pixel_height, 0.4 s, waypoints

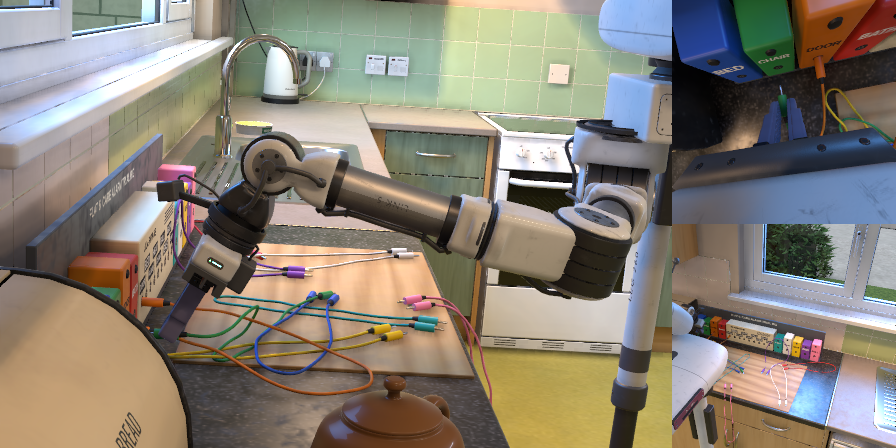R -163 376 1075, -47 88 -1, -3 0 100, 11. Base. Camera 456, 1 22 98, 100 -7 0

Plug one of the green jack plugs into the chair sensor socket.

R161328076500500500490 B501500500
